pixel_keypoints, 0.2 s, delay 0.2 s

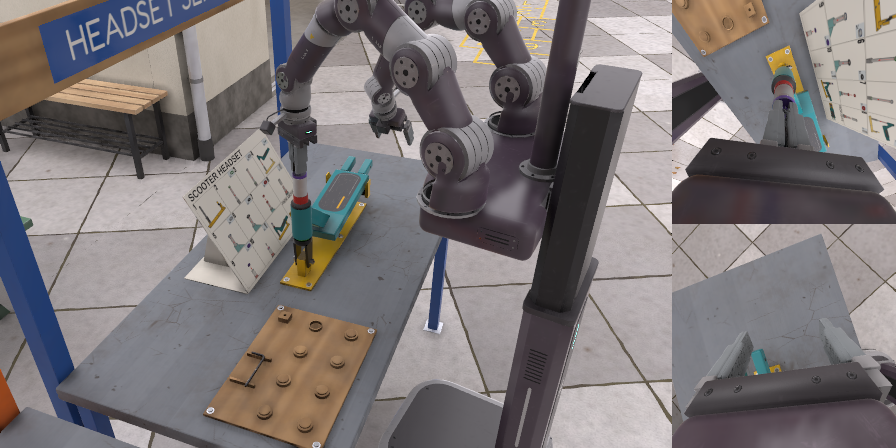R 176 -265 1832, 27 44 86, 87 27 -41, 94. L -89 -137 1448, 1 83 56, -59 -44 67, 8. Base. Camera 1008, -1 -83 -55

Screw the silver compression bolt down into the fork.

R549333500 L461345500464407506460420495 B500500500
